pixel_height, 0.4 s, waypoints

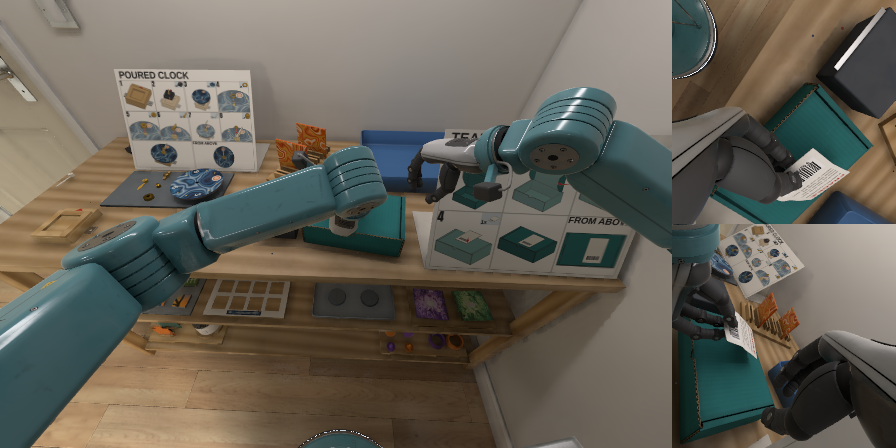R 168 298 368, -7 98 18, -52 -19 83, 24, tips 15 27 124, 21 66 125, 4 67 125. L 25 346 391, 17 34 92, 15 -94 31, 0, tips 15 -39 124, 21 -51 125, 4 -53 125. Base. Camera 485, 0 73 68, 100 0 0

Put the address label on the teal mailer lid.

R422189187500500500501t500500500i500500500m500499499 L354200134499504502500t500496499i499502499m500501499 B500500500
